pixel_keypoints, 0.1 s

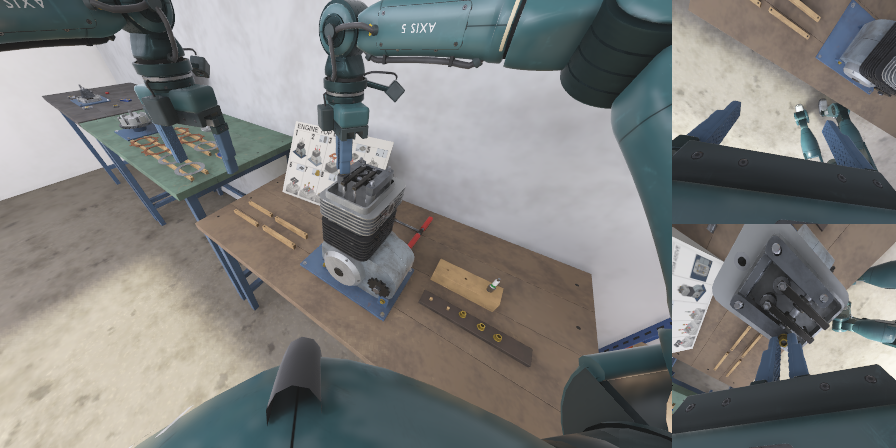R 15 -120 457, 0 74 68, 29 65 -71, 11. L -244 -118 416, 0 73 68, 94 23 -25, 110. Base. Head -7 43. Camera 583, 0 -73 -68

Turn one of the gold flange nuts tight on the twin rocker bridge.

R508314502505403514509420488 L337293501397413501342396501 B500500500 E501500
